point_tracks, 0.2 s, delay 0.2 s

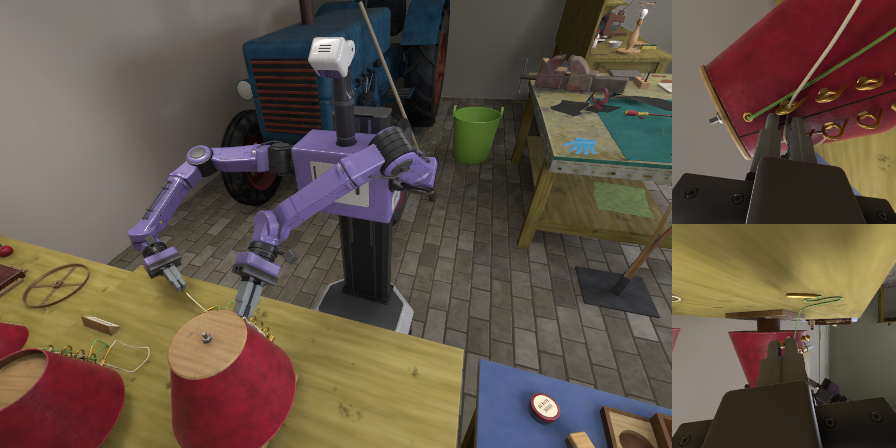R -466 183 991, 67 68 -29, 66 -37 66, 5. L -202 191 724, -22 89 -40, 61 45 65, 12. Base. Camera 787, -8 -79 -61
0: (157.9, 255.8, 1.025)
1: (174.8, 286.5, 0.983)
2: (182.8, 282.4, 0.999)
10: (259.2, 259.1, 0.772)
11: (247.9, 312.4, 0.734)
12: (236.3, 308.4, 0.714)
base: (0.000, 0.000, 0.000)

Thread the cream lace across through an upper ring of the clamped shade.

0: (149.0, 255.4, 1.076)
1: (168.4, 284.3, 1.048)
2: (174.4, 280.5, 1.060)
10: (266.4, 244.2, 0.783)
11: (256.4, 296.4, 0.746)
12: (243.3, 291.2, 0.722)
